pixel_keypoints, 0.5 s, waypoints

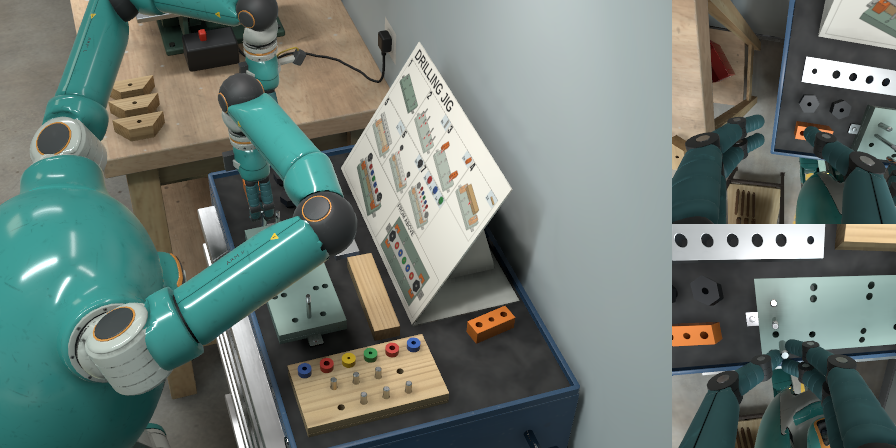R -133 -23 1810, 8 78 62, 28 58 -76, 0, tips 0 -10 145, 12 9 147, -12 4 145. L -129 -197 1941, 2 72 69, 37 64 -68, 43, tips 0 31 145, 12 -29 147, -12 -29 147. Base. Camera 1313, -2 -73 -69

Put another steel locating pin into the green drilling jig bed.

R415409513422485514424497512t500504499i500493497m500500500 L426262500437357499425326501t500501500i500500500m500500500 B500500500
